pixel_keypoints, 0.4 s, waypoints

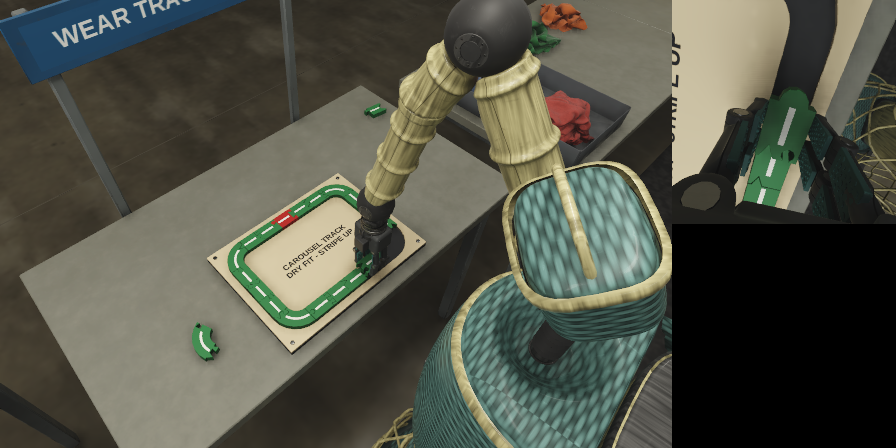R 90 95 1249, 0 63 78, 67 58 -46, 43. Base. Camera 1090, 0 -63 -78

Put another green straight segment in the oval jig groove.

R536515507526547504540565508 B500500500
